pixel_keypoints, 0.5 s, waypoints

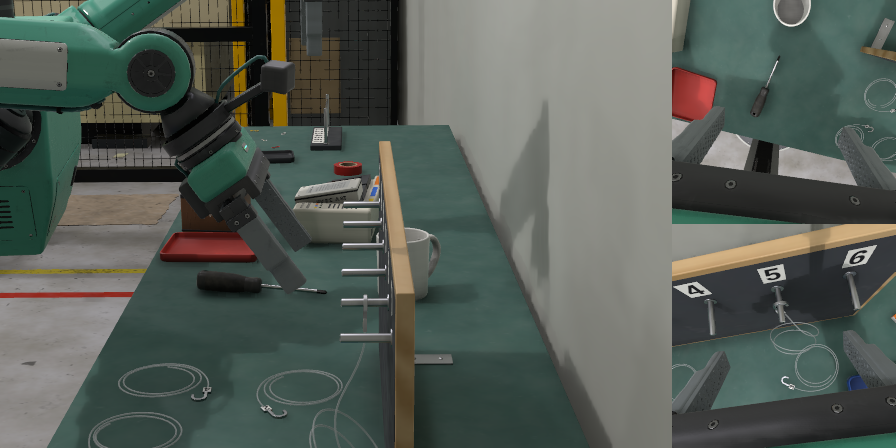R -39 29 1027, 58 79 22, -2 28 -96, 110. L -35 -258 1589, 1 96 28, 9 27 -96, 110. Camera 576, -1 -96 -27

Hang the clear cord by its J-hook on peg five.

done
